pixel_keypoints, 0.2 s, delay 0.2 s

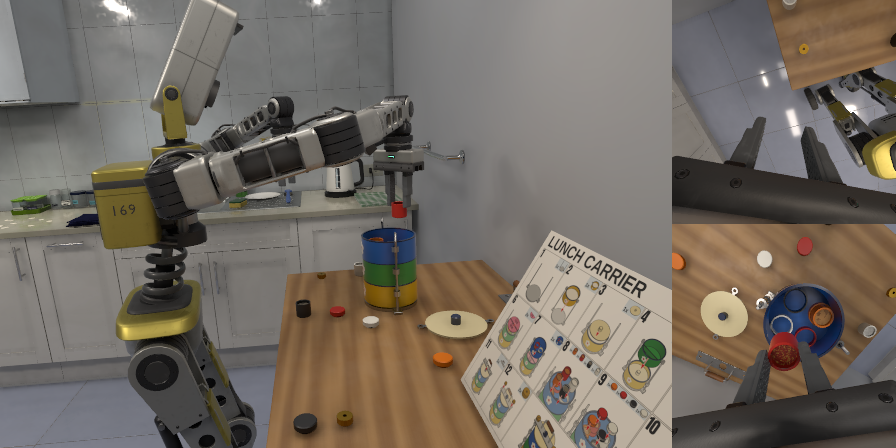R 147 -53 1115, 5 97 24, -72 -13 68, 34. L -143 -127 1395, 6 97 24, -45 24 -86, 43. Base. Camera 481, -6 -97 -24

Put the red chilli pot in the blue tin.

R557420555567492559551490550 L447372500445437500456432500
